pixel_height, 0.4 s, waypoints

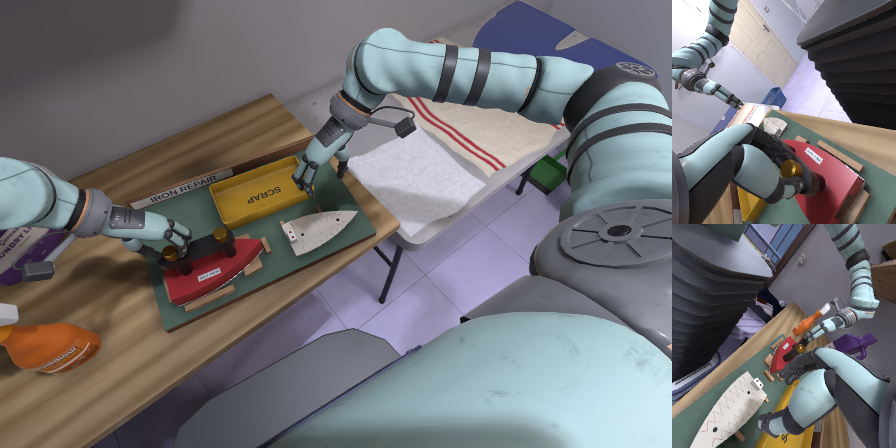R -6 441 350, 1 100 0, -84 1 -54, 51, tips 13 8 104, 18 71 105, 4 71 105. L -258 481 229, 0 100 -1, -96 0 -27, 21, tips 13 -22 104, 18 -56 106, 3 -56 105. Base. Camera 620, 3 86 51, 100 -3 0

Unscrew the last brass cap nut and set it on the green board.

R324180179t500500500i500500500m500500500 L168251138500593499509t500505500i500495500m500495500 B500500500
